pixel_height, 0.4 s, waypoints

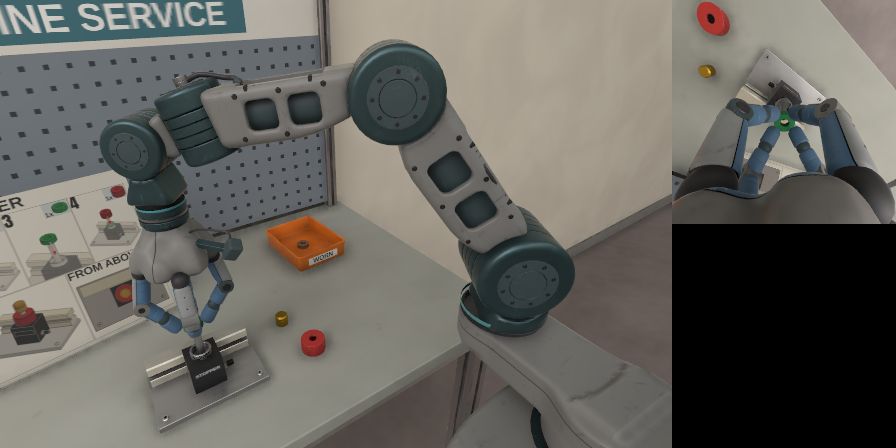R -227 380 440, 0 100 0, -91 0 -42, 24, tips 0 -20 157, 21 0 157, 0 23 157, -22 0 157. Base. Camera 515, -2 47 88, 100 4 0

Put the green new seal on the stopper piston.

R192321127500500500486t500504498i493500497m500494498r507500497 B500500500
